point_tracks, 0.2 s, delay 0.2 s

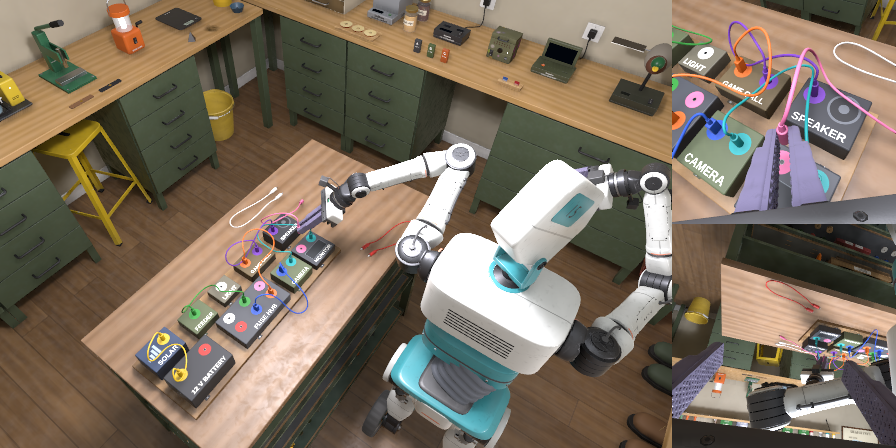R 582 -77 1294, -73 13 68, -41 70 -58, 128. L -111 11 1516, -69 49 53, -5 -77 64, 11. Base. Camera 1325, 1 -63 -77
0: (590.8, 187.6, 1.213)
1: (547.4, 178.3, 1.337)
2: (539.4, 213.8, 1.251)
10: (326.0, 207.9, 1.453)
11: (300.9, 222.9, 1.526)
12: (301.0, 230.1, 1.507)
base: (0.000, 0.000, 0.000)

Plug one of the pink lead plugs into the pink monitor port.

0: (590.8, 187.7, 1.213)
1: (547.5, 178.4, 1.336)
2: (539.4, 213.9, 1.251)
10: (327.8, 210.4, 1.467)
11: (301.5, 227.3, 1.530)
12: (302.1, 232.0, 1.517)
